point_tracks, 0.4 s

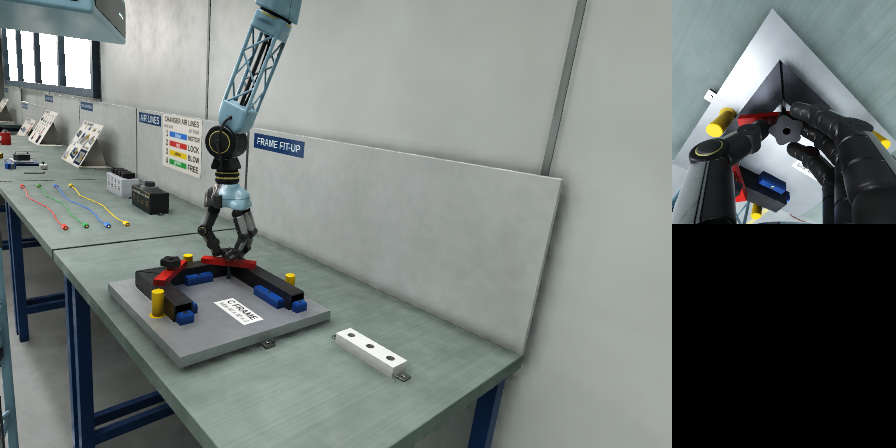R -282 66 1148, -5 97 22, 99 8 -14, 39, tips 0 -31 175, 30 16 174, 0 31 178, -30 16 174. Camera 481, 10 -97 -24
0: (226.6, 203.2, 1.121)
1: (216.3, 247.4, 1.152)
2: (237.7, 249.4, 1.144)
3: (0.000, -0.031, 0.175)
4: (0.030, 0.016, 0.174)
5: (0.000, 0.031, 0.178)
6: (-0.030, 0.016, 0.174)

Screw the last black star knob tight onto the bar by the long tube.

0: (226.9, 201.7, 1.121)
1: (215.8, 245.8, 1.154)
2: (239.2, 248.0, 1.143)
3: (0.000, -0.034, 0.175)
4: (0.030, 0.023, 0.175)
5: (0.000, 0.037, 0.178)
6: (-0.030, 0.022, 0.175)
